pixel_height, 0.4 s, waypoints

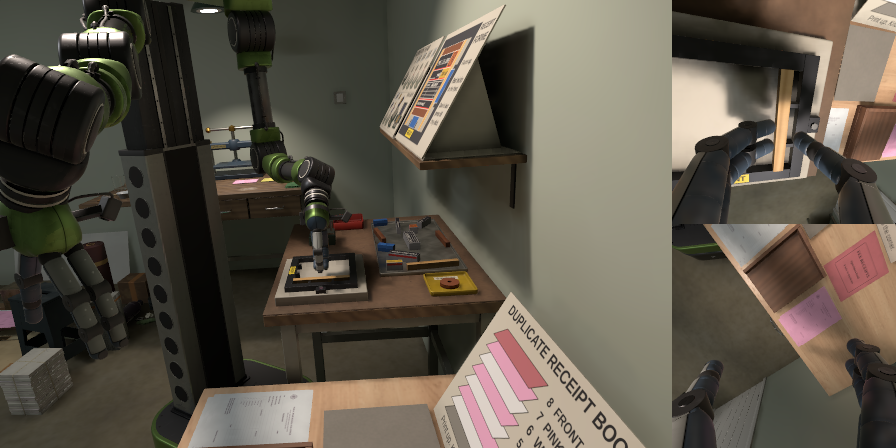R -312 220 424, 0 100 0, 86 0 -50, 126, tips 0 -75 146, 12 74 147, -12 74 147. L -68 398 991, -1 98 -21, -1 -21 -98, 19, tips 0 18 145, 12 -17 147, -12 -18 147. Base. Camera 473, -2 29 96, 100 7 0

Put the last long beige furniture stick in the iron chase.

R067323253500500500500 L320263076502499500499t500499500i500501500m500500500 B500500499
